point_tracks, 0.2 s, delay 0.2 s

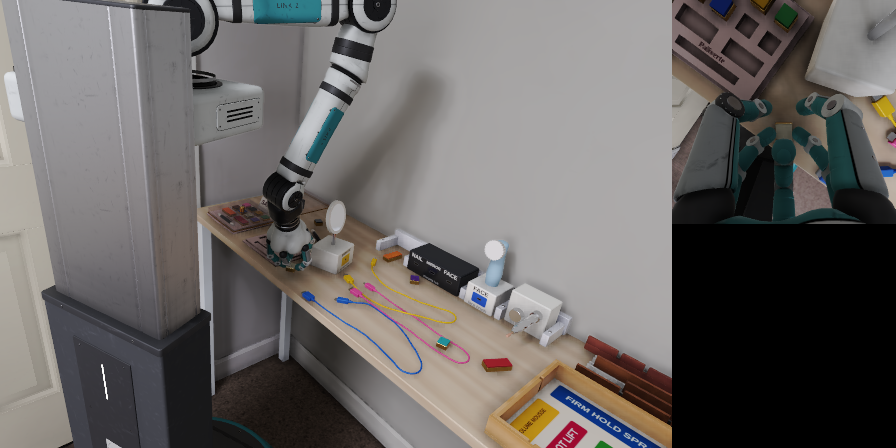R -113 98 1172, 0 67 74, 38 69 -62, 34, tips 0 -36 147, 35 -11 147, 11 15 147, 12 -17 93, -18 -5 146. Base. Camera 625, 9 -91 -42
0: (287.3, 230.3, 1.083)
1: (287.6, 253.5, 1.189)
2: (294.4, 269.3, 1.155)
3: (0.000, -0.036, 0.147)
4: (0.035, -0.011, 0.147)
5: (0.011, 0.015, 0.147)
6: (0.012, -0.017, 0.093)
7: (-0.018, -0.005, 0.146)
base: (0.000, 0.000, 0.000)

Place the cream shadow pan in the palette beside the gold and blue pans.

0: (273.1, 223.6, 1.096)
1: (278.0, 247.6, 1.202)
2: (281.6, 262.7, 1.167)
4: (0.035, -0.012, 0.147)
5: (0.007, 0.012, 0.145)
6: (0.012, -0.017, 0.094)
7: (-0.014, -0.003, 0.144)
